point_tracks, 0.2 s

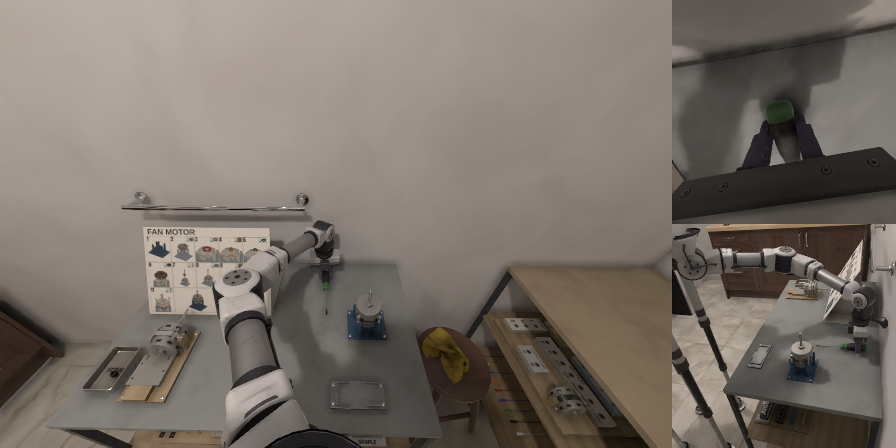R -41 206 894, 1 81 58, 100 -4 4, 29. Base. Camera 706, 0 -81 -58
0: (323.4, 252.5, 0.824)
1: (318.5, 275.0, 0.893)
2: (330.9, 274.4, 0.895)
base: (0.000, 0.000, 0.000)

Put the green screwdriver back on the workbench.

0: (323.3, 253.3, 0.826)
1: (318.6, 275.6, 0.895)
2: (330.5, 275.0, 0.897)
